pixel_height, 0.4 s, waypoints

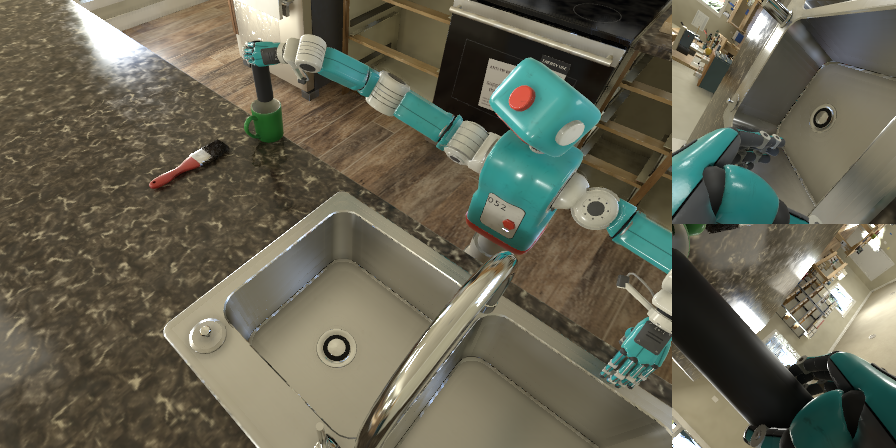R -183 461 906, -44 19 88, -88 6 -46, 33, tips 11 9 82, 14 52 83, 3 51 83, -8 51 80, -18 47 72. L 457 628 242, 0 100 0, 68 0 73, 63, tips 10 8 81, 14 -69 82, 3 -70 83, -8 -70 80, -19 -69 68. Camera 869, 1 77 64, 100 -1 0

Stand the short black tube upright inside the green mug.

R259072356501500503485t501528491i499484497m500491498r500495499l500500500 L615357241500500500500
